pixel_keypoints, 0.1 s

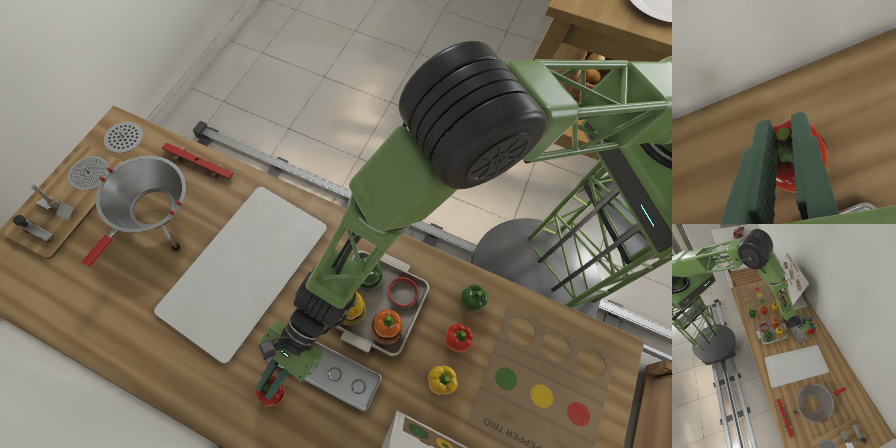R -144 338 912, -50 84 22, -80 -55 26, 14. Base. Camera 1055, 1 -44 -90

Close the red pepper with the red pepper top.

R456683506432759507422745505 B500500500
